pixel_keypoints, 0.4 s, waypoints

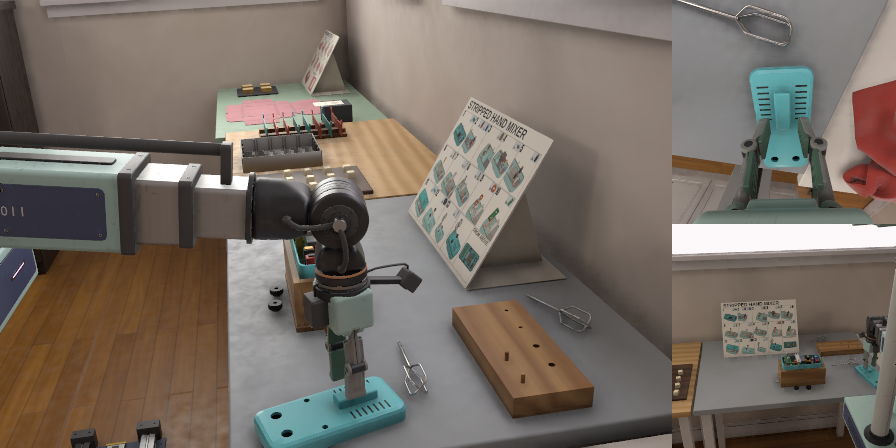R 14 199 871, 5 93 36, 41 31 -86, 36. Base. Camera 562, -5 -93 -36

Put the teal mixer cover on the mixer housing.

R506627511 B500500500
